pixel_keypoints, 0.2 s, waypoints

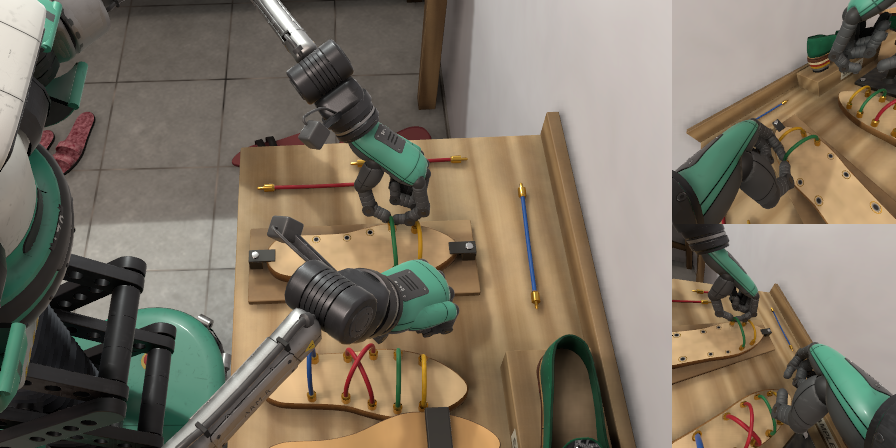R 76 108 900, 3 54 84, 80 -52 30, 7, tips 17 31 107, 18 64 108, 6 44 74, -10 40 67, -21 39 60. L 74 -1 1050, -2 80 60, -97 -16 17, 0, tips 18 -37 107, 19 -52 109, 7 -44 67, -10 -42 60, -22 -41 54. Base. Camera 1813, -3 -54 -84

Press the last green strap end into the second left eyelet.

R571564500559651501575635499t500500500i500499500m500500500r500500500l500500500 L564382503t500494497i501505497m500500500l500500500 B500500500
